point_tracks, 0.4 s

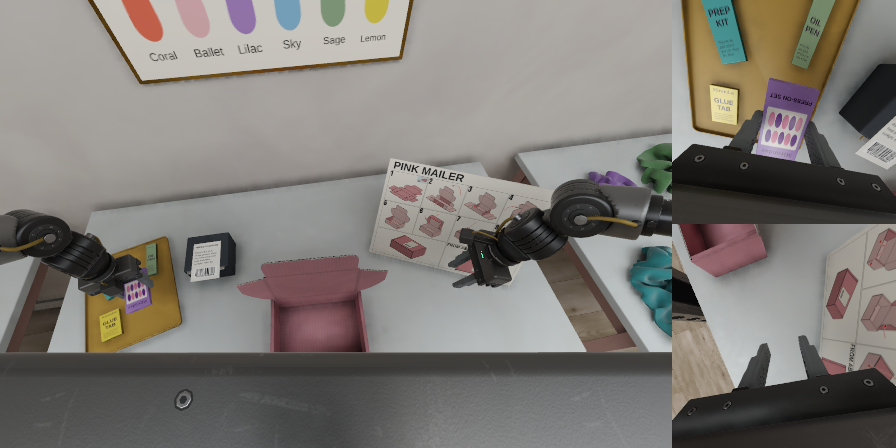R 287 119 695, -35 49 80, 0 -86 52, 40. L -520 167 758, 0 52 86, 90 -37 22, 57. Base. Head 0 59. Camera 828, 0 -52 -86
0: (495.5, 252.6, 0.598)
1: (458.6, 285.2, 0.679)
2: (453.2, 261.2, 0.710)
10: (103.2, 269.9, 0.655)
11: (150.1, 281.2, 0.767)
12: (118.7, 293.6, 0.749)
base: (0.000, 0.000, 0.000)
head: (-0.001, 1.029)

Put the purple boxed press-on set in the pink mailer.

0: (495.5, 252.5, 0.599)
1: (458.6, 285.1, 0.679)
2: (453.2, 261.1, 0.711)
10: (126.0, 271.7, 0.621)
11: (169.8, 290.6, 0.723)
12: (140.9, 289.4, 0.725)
